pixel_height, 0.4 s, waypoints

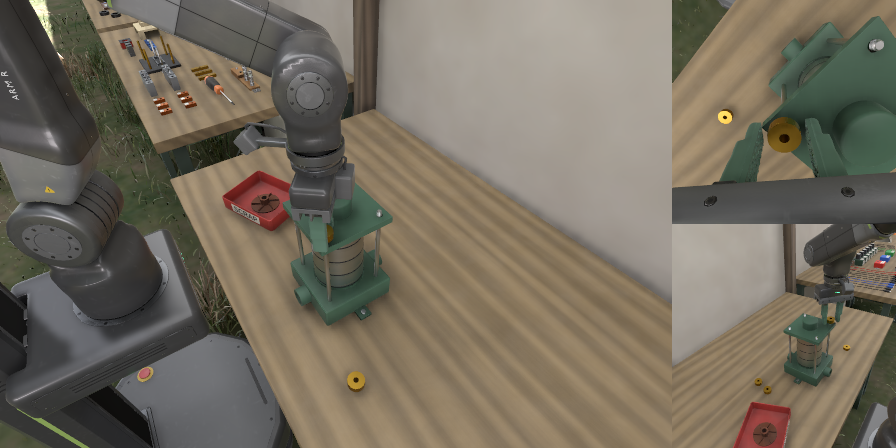R -34 387 383, 0 100 0, 15 0 99, 37. Camera 604, -3 70 72, 100 4 0

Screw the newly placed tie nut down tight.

R323231217500500500463
